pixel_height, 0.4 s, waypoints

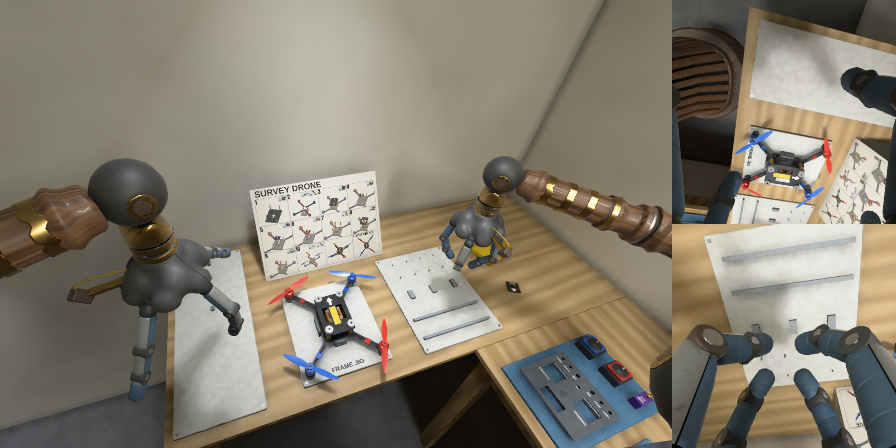R 393 662 599, 0 100 0, -83 0 55, 38, tips 0 -29 179, 29 0 179, 0 29 179, -29 1 179. L -237 532 315, 0 100 0, -98 0 22, 150, tips 0 84 179, 137 0 165, 0 -85 179, -146 0 158. Base. Camera 852, 4 68 74, 100 -6 0

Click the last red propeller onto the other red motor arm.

done
